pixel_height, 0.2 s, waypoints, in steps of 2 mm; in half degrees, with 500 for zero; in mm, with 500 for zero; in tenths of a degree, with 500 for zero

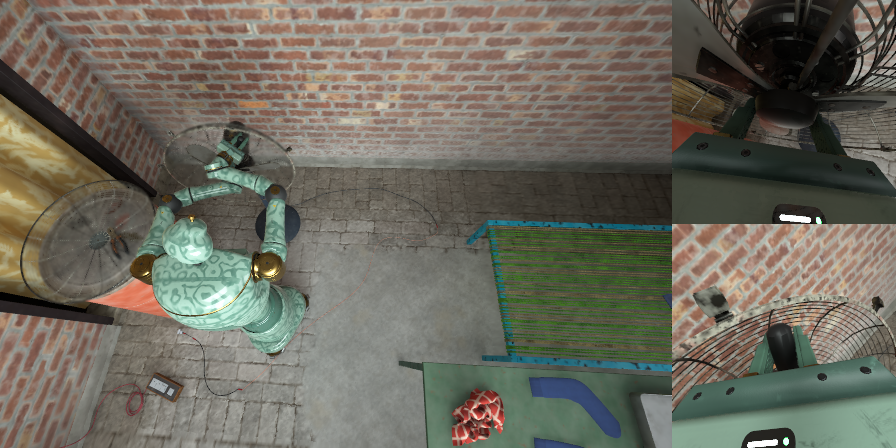R -477 1073 918, 44 9 89, 80 43 -43, 26. L -617 1335 898, -35 59 73, 89 45 7, 72. Base. Camera 2359, -4 91 40, 100 4 0

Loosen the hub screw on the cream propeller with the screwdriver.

R242137643500500500474 L232173512500500500492 B500500500
